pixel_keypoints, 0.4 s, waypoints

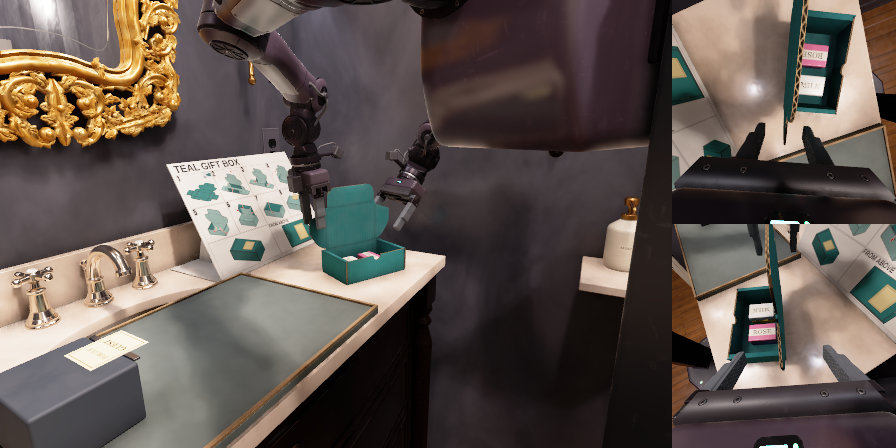R 122 -9 1031, -55 82 -17, -53 -19 82, 110. L -50 -7 919, 12 95 29, 53 19 -83, 52. Base. Camera 344, -3 -97 -24

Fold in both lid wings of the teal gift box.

R570438499553497529539490474 L470418498479496523475493476 B500500500
